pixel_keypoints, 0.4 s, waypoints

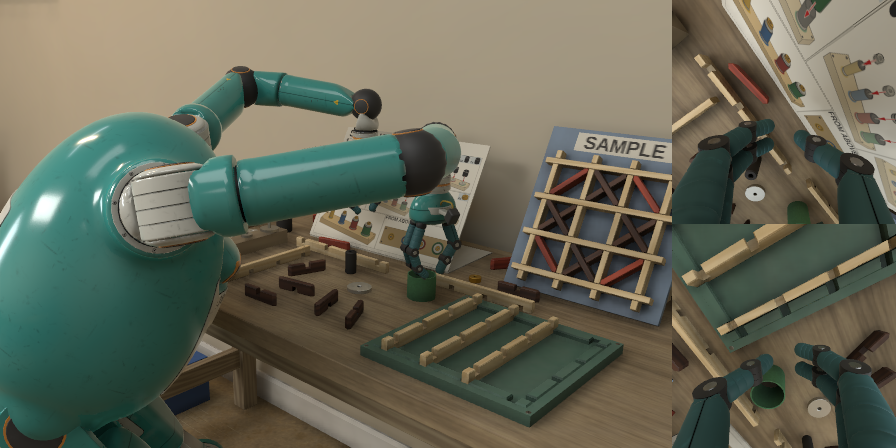R 176 81 1320, 0 96 26, -92 10 -38, 23, tips 0 -20 145, 12 20 147, -12 19 147. L 67 -42 1656, 0 96 28, 98 -5 18, 21, tips 0 19 145, 12 -18 147, -12 -18 147. Base. Camera 1320, 0 -96 -28

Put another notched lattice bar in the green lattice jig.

R595470499602562499585565500t500500500i500500500m500500500 L528396500535471500520472500t500499500i500501500m500501499 B495526542
